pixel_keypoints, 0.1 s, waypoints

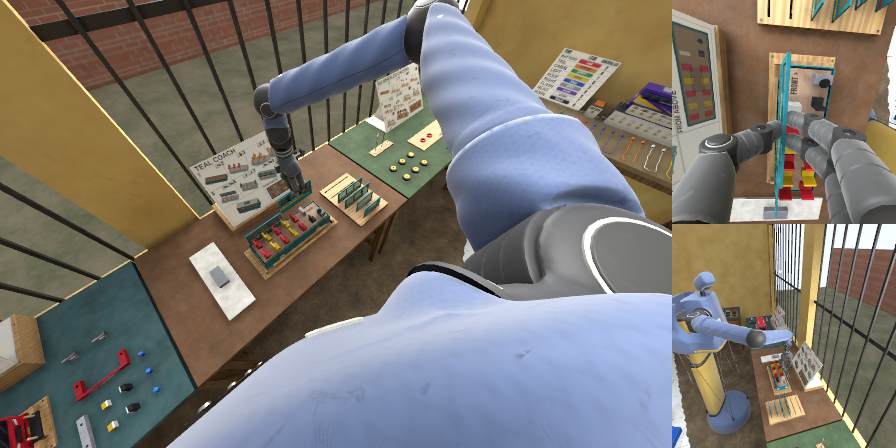R -173 -142 929, 4 58 81, 69 57 -44, 0, tips 0 -11 176, 15 10 178, -15 10 178. Base. Head -27 57. Camera 917, 0 -55 -84

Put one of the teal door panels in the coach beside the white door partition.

R453428548458457543461460543t500510495i500492497m500493497 B500500500 E498499
